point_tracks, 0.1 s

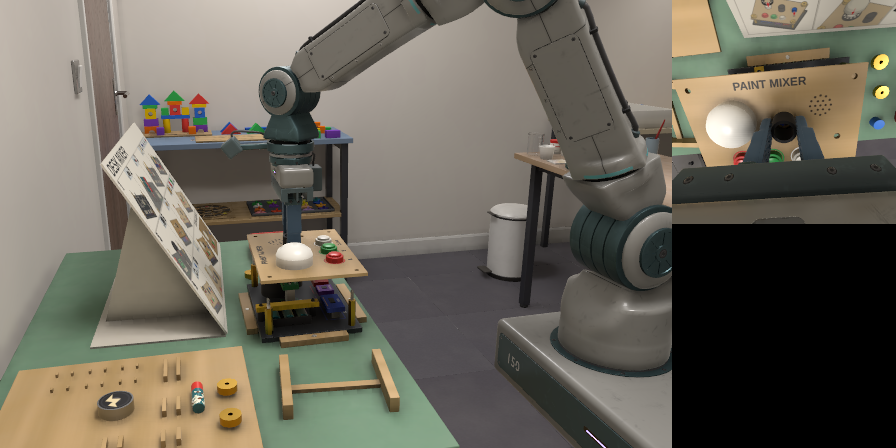R -68 23 956, -1 96 28, -23 -28 93, 27. Base. Camera 423, 0 -96 -29
0: (289.8, 161.1, 0.922)
1: (293.4, 242.8, 0.934)
2: (288.6, 233.5, 0.978)
base: (0.000, 0.000, 0.000)

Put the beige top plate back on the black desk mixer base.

0: (288.0, 170.8, 0.948)
1: (290.9, 249.0, 0.965)
2: (287.0, 241.6, 1.000)
